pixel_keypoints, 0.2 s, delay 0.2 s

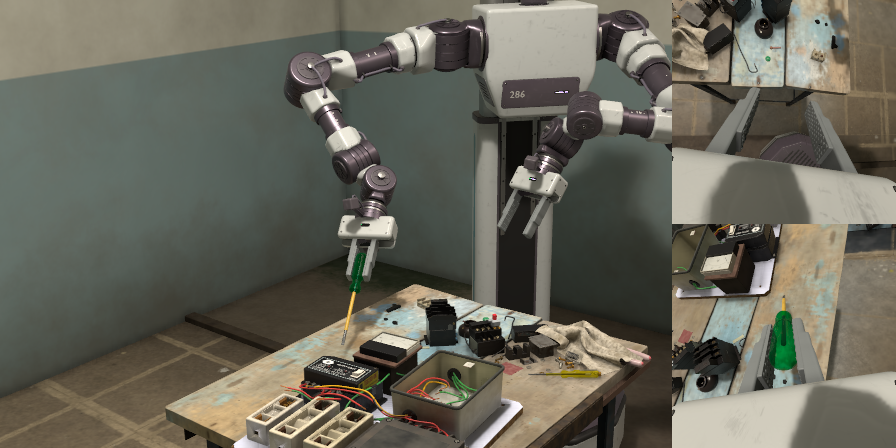R 42 109 1767, -21 82 -53, -94 -2 33, 22. L 375 15 1895, -47 87 -14, -62 -21 76, 60. Camera 1365, -4 -95 -30

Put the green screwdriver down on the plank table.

R516545507510610498501609493 L701436500
